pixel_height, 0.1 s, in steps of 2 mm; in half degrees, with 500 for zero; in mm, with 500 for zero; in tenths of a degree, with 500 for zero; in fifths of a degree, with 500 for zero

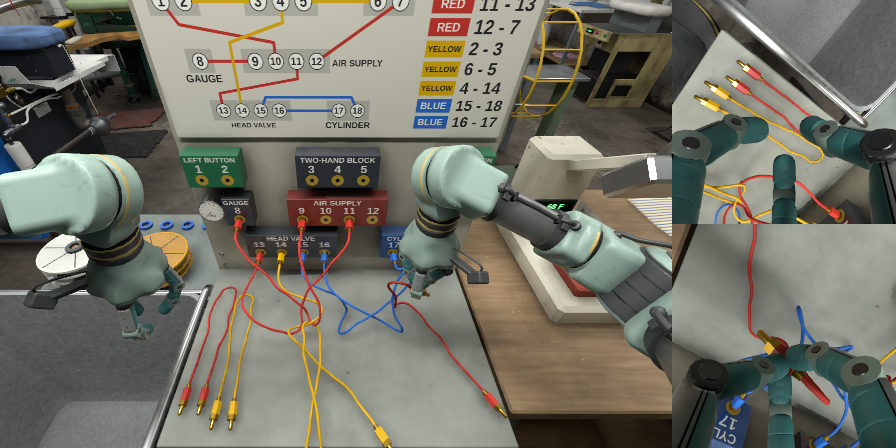R 150 470 381, 1 100 5, -100 1 -10, 2, tips 0 -4 142, 11 4 145, -11 3 145. L -287 433 293, -13 99 5, -93 -14 34, 27, tips 0 22 147, 18 -11 146, -18 -10 146. Base. Head 0 40. Camera 1532, 0 65 76, 100 0 0

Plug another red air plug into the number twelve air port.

R401263543524438490498t500506496i482492488m518493488 L148313550500500500501t500501500i501500500m500500500 B500500500
